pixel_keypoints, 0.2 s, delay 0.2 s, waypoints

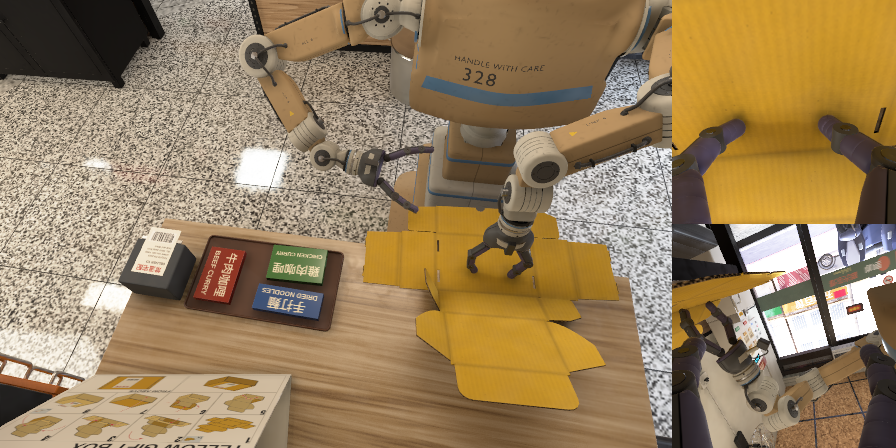R 200 -107 983, 96 25 -14, 27 -96 11, 126, tips 0 -75 146, 0 74 147. L 347 102 910, 4 66 75, 98 13 -16, 61, tips 0 37 146, 0 -41 147. Base. Camera 882, -8 -50 -86

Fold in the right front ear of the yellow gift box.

R541400565580457566594375559t500501500i500500500 L671519511677574510634565511t500508502i500498501 B501501500
